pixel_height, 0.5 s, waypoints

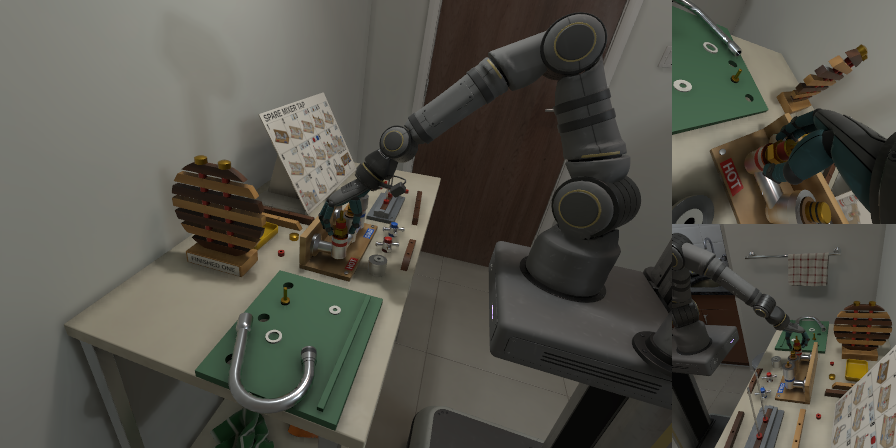R 37 397 687, 1 100 0, -100 1 -7, 34, tips 13 16 105, 20 62 105, 5 63 105. Base. Camera 493, 3 49 87, 100 -6 0

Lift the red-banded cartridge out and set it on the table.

R340227100501541501501t500500500i500500500m500500500 B500500500
